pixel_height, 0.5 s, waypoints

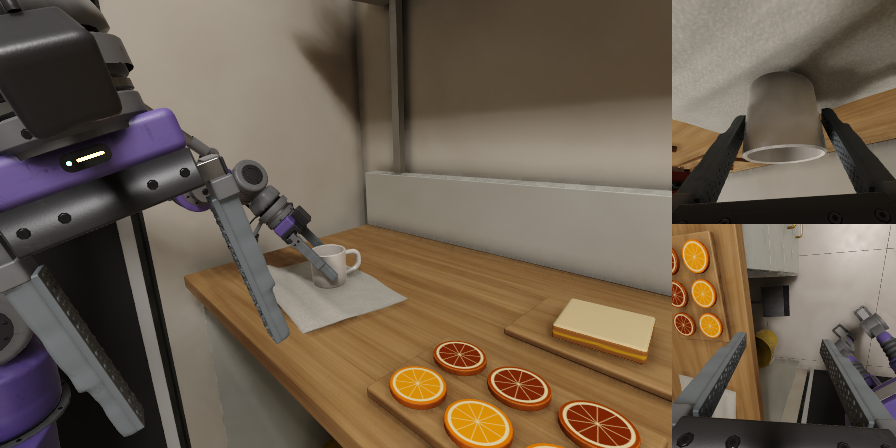R -87 128 189, 23 97 12, -84 26 -48, 80. L -28 271 704, 65 76 0, -1 0 100, 80. Camera 310, -2 25 97, 100 7 0

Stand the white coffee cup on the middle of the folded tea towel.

R204362181501500499500 L326259051500499500500
